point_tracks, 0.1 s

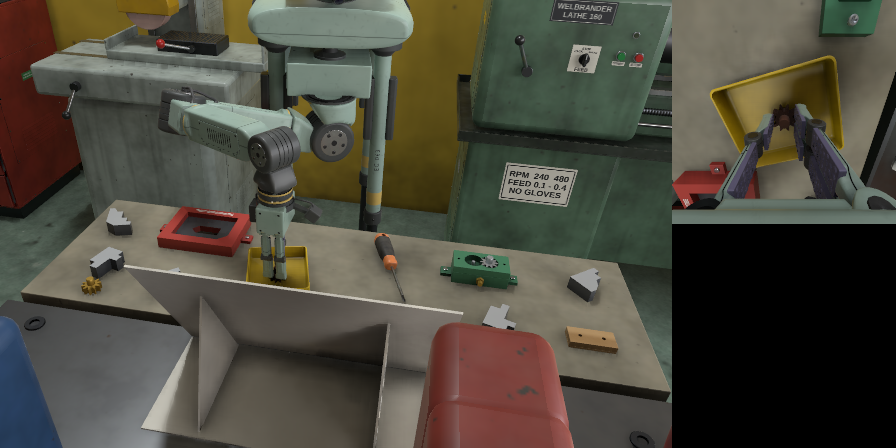R -115 78 1091, -3 84 54, -18 52 -83, 26. Base. Camera 1594, 3 -84 -54
0: (274.9, 210.6, 1.027)
1: (279.5, 256.2, 1.110)
2: (273.1, 269.9, 1.072)
base: (0.000, 0.000, 0.000)

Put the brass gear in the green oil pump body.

0: (274.9, 210.6, 1.027)
1: (280.0, 255.3, 1.113)
2: (272.7, 271.0, 1.069)
